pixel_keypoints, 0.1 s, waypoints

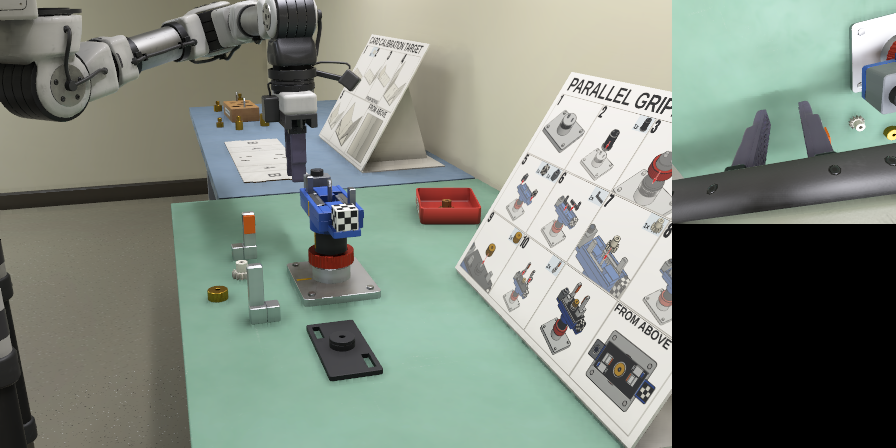R -60 -80 1064, 2 95 31, 24 30 -92, 32. Base. Camera 367, -2 -95 -31

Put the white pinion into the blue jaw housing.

R440303479441419480447432479 B499500500
